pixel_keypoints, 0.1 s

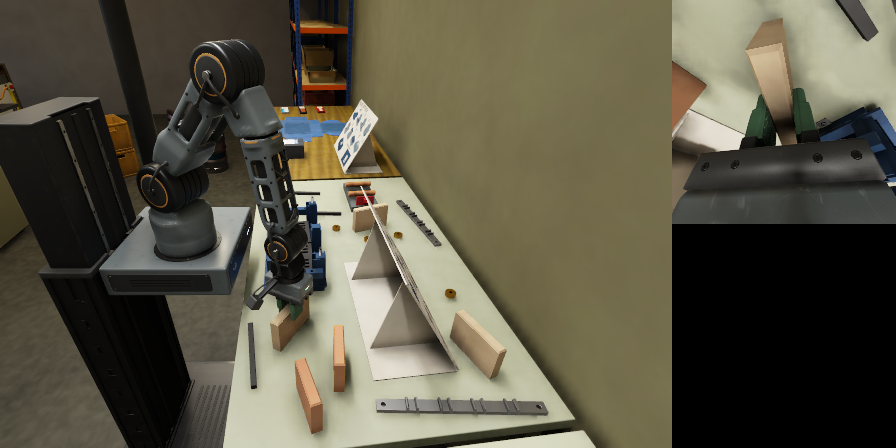R -106 201 845, -1 86 51, -89 -24 39, 22. Base. Camera 682, 2 -86 -51

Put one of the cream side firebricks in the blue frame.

R452561495458624500451620490 B500500500
